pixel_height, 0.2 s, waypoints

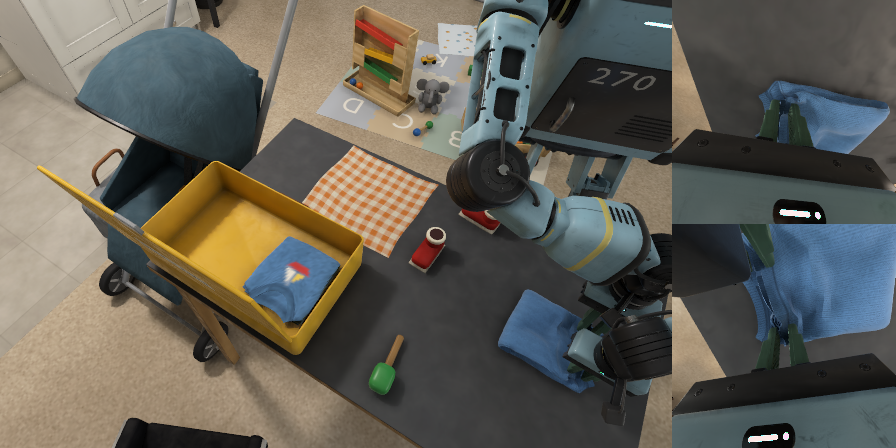R 488 776 292, -9 99 -14, -82 0 57, 14. L 444 775 212, 8 99 13, -82 -1 57, 14. Base. Camera 806, 0 82 57, 100 0 0

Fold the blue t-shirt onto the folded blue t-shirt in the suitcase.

R587329022500500500499 L578371023500500500500 B500500500
